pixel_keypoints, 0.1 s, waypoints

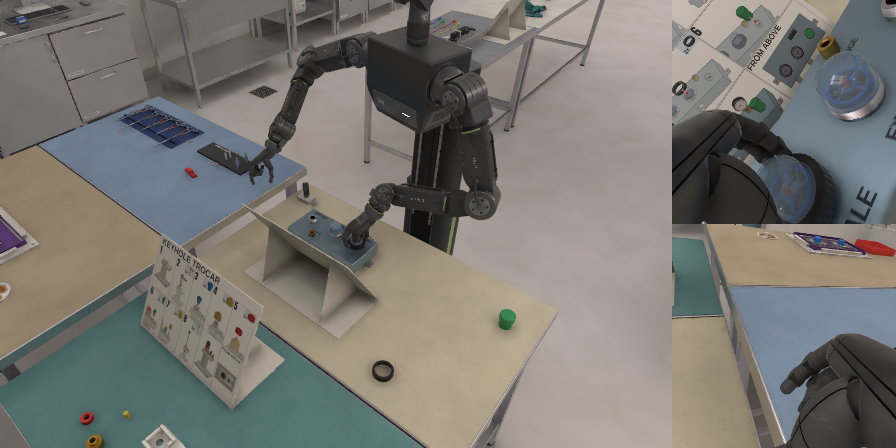R -267 -155 1735, 8 97 21, -99 11 -10, 32, tips 13 8 104, 13 70 105, 5 37 62, -8 34 55, -18 33 50. L 69 56 1615, 2 77 64, 92 -26 29, 52, tips 13 -8 105, 20 -73 105, 5 -73 105, -8 -34 53, -18 -33 48. Base. Camera 1154, -2 -76 -64

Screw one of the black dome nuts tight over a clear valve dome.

R422384500433433500418435500t500500500i500501500m500500500r500500500l500500499 L520482500527527488512520513t501479497i499512499m500512498r500500497l501500498
